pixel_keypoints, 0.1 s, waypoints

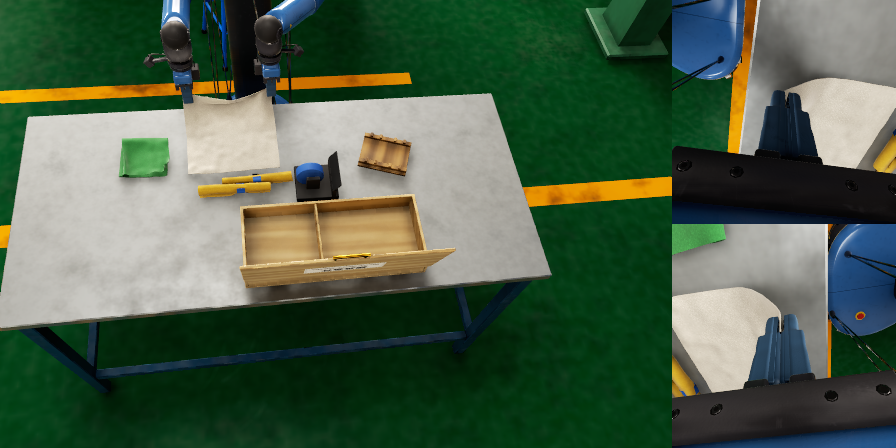R -443 -378 1708, -6 57 82, -18 -82 55, 4. L -199 -407 1747, -6 57 82, 18 82 -55, 2. Base. Camera 2312, 8 -48 -88

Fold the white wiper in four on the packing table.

R346264501352313502352308499 L433254500435302502434298499 B500499500
